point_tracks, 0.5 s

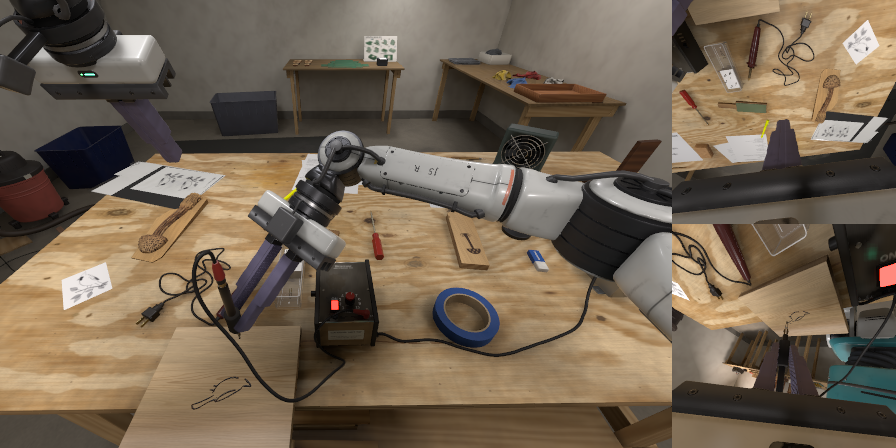R -133 125 371, -56 83 -1, 77 52 -37, 18. L -264 -115 433, -1 43 90, -100 1 -2, 0. Base. Head 0 39. Camera 471, 0 -78 -63
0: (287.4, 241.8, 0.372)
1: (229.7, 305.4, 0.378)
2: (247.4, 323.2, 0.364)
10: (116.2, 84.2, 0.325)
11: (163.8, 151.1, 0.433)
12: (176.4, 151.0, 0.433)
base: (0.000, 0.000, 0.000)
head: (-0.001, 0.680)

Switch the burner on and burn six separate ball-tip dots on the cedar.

0: (277.1, 265.1, 0.396)
1: (230.0, 332.2, 0.397)
2: (237.6, 341.1, 0.386)
10: (116.1, 84.2, 0.325)
11: (163.9, 151.1, 0.433)
12: (176.5, 151.0, 0.433)
head: (0.000, 0.679)
